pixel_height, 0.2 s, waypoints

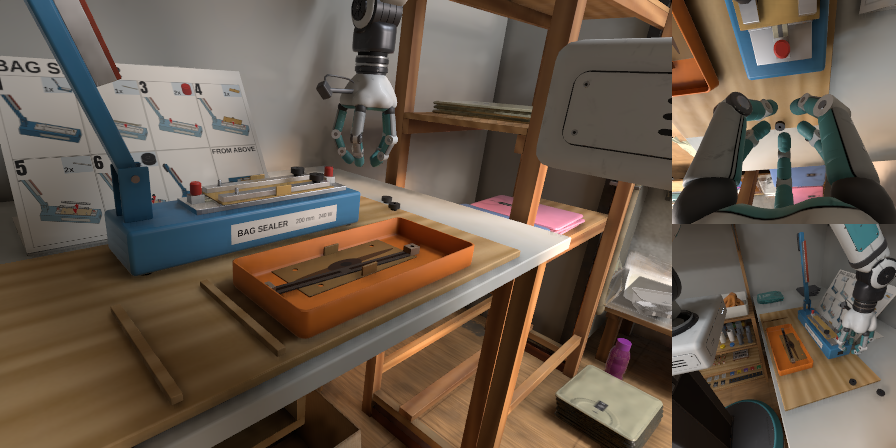R 61 138 784, -1 100 -1, 34 1 94, 36, tips 0 -26 146, 25 -8 147, 15 21 147, -15 21 146, -24 -8 146. Base. Camera 264, 2 33 94, 100 -6 0

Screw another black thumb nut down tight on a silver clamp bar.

R384164108501457500499t500500500i500500500m500500500r500500500l500500500 B500500500
